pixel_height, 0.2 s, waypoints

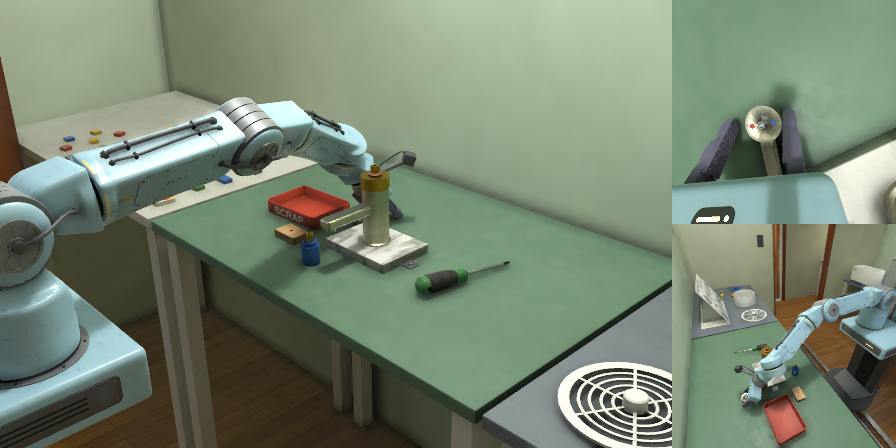R 98 660 1490, 56 80 22, 35 1 -94, 54. Base. Camera 680, -2 42 91, 100 4 0

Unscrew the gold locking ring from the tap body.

R392203041504507503500 B500500500
